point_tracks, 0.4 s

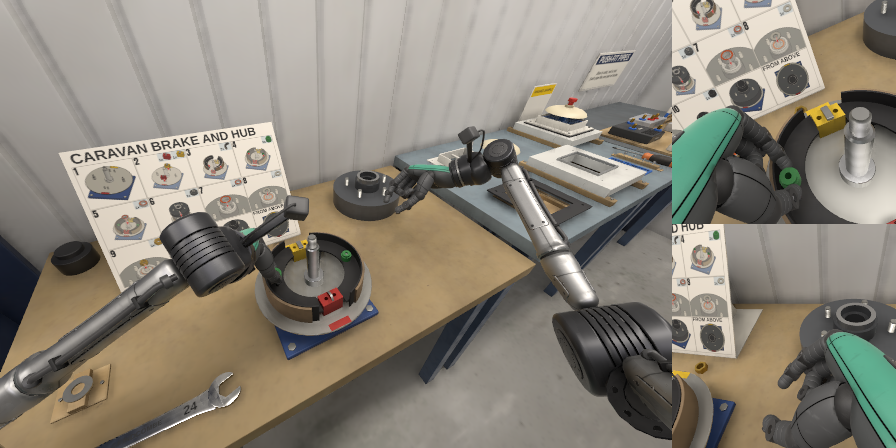R 133 -48 598, -66 73 20, -43 -58 69, 16, tips 15 25 124, 15 69 125, 6 43 74, -10 40 66, -21 39 60. L -110 85 465, 28 63 72, 47 57 -68, 6, tips 14 -32 124, 16 -61 124, 7 -45 63, -10 -43 56, -22 -42 51. Base. Head -8 32. Camera 491, 2 -77 -64
0: (431.2, 161.8, 0.573)
1: (397.7, 206.3, 0.585)
2: (388.4, 198.0, 0.610)
3: (0.015, 0.025, 0.124)
4: (0.015, 0.069, 0.125)
5: (0.006, 0.043, 0.074)
6: (-0.010, 0.040, 0.066)
7: (-0.021, 0.039, 0.060)
10: (236.4, 229.2, 0.378)
11: (275.7, 275.6, 0.456)
12: (271.1, 265.5, 0.473)
13: (0.014, -0.032, 0.124)
14: (0.016, -0.061, 0.124)
15: (0.007, -0.045, 0.063)
16: (-0.010, -0.043, 0.056)
17: (-0.022, -0.042, 0.051)
base: (0.000, 0.000, 0.000)
head: (-0.145, 0.554)

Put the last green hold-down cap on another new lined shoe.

0: (431.2, 161.9, 0.574)
1: (397.7, 206.4, 0.585)
2: (388.4, 198.1, 0.610)
10: (235.9, 236.3, 0.382)
11: (276.0, 278.8, 0.462)
12: (272.5, 271.1, 0.476)
13: (0.015, -0.046, 0.119)
14: (0.018, -0.048, 0.120)
16: (-0.010, -0.044, 0.056)
